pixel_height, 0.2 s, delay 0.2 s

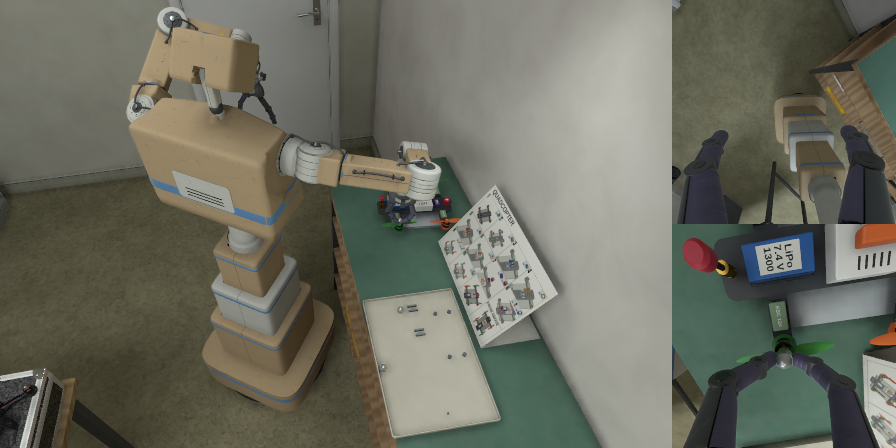R 212 1213 1080, 0 100 0, 99 0 -12, 14, tips 0 -15 146, 0 15 146. L -312 1013 1431, 0 100 0, 91 0 -41, 126, tips 0 75 146, 0 -74 147. Base. Camera 1293, -1 75 66, 100 1 0

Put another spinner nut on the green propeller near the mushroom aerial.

R399219080500559500486t500509497i500488496 L256115280 B500500500
